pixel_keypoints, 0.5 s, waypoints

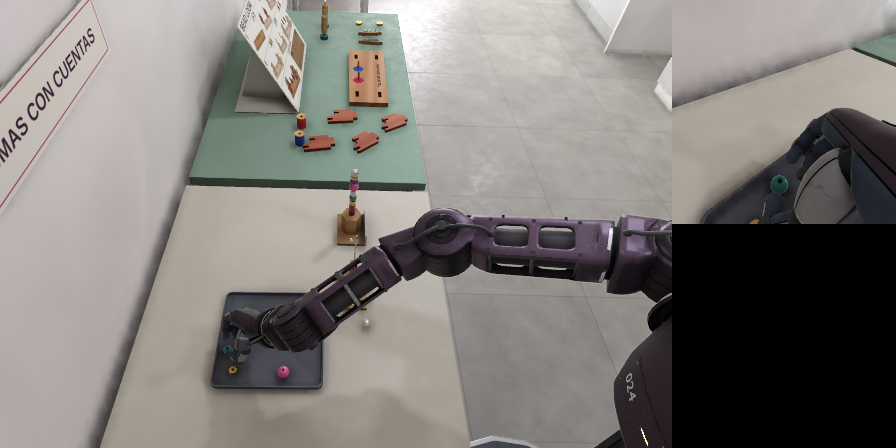R -197 228 858, -49 76 44, -45 -65 62, 18, tips 14 18 90, 14 61 92, 5 37 62, -8 33 55, -18 33 50. Base. Camera 832, 3 -67 -74

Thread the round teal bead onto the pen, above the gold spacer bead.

R416623536392700532386672535t500500500i500500500m500500500r500500500l500500500
